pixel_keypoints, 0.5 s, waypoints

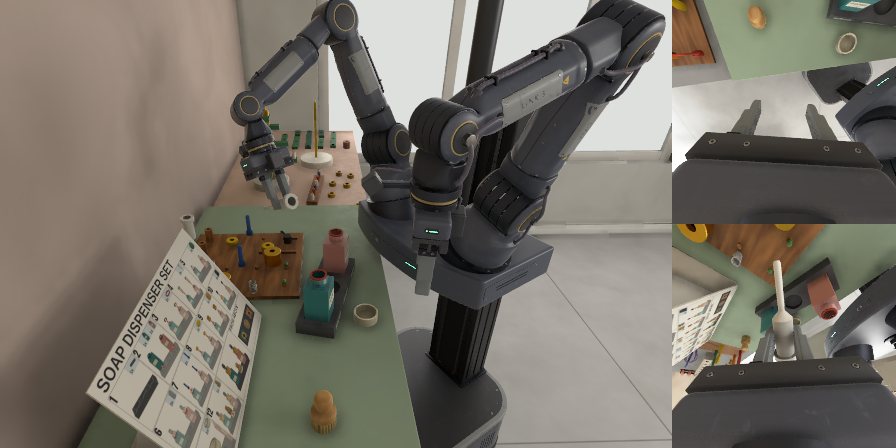R -126 -51 959, 33 93 17, 70 -36 62, 25. L 134 73 628, -1 86 51, 20 -50 84, 65. Base. Camera 672, 0 -86 -50

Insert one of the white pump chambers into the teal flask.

R451379427464460402479453395 L567384492540434523546486582 B500500500
